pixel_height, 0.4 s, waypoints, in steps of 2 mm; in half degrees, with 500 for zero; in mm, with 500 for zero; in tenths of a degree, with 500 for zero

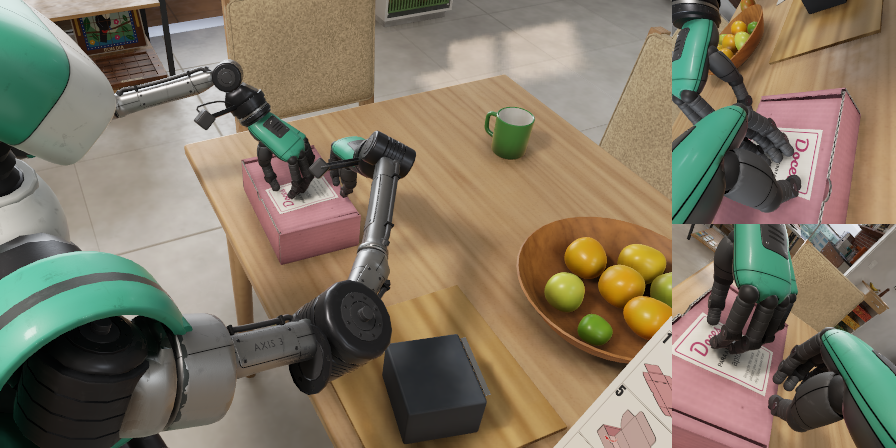R 32 734 956, -8 97 23, -32 -25 92, 12, tips 15 33 124, 21 60 125, 4 60 125, -12 61 122, -27 63 109. L -72 750 965, 5 100 -1, -89 5 46, 22, tips 15 -29 124, 21 -65 125, 4 -66 126, -13 -66 122, -27 -68 109. Base. Camera 1591, 2 65 76, 100 -3 0

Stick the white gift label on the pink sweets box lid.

R359190442502499500533t500483500i500517500m500517500r500518500l500517500 L287180427499501502506t501506501i500499501m500500500r500500500l500500500 B500500500
